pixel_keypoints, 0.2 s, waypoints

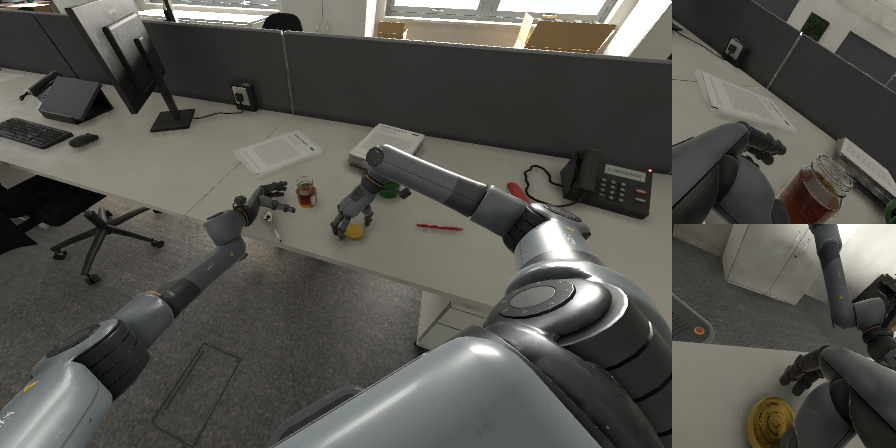R 54 13 719, 1 66 75, -88 36 -30, 80, tips 17 -1 124, 28 95 124, 6 95 125, -13 40 67. L -158 -85 760, 89 -4 46, 36 70 -62, 96, tips 17 13 122, 29 -106 123, 6 -107 125, -18 -107 121. Camera 1303, 0 -66 -75

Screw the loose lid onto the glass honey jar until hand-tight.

R519463506529498504503515508t500500500i500499500m500499500r500500500 L411458500i500500500m500500500
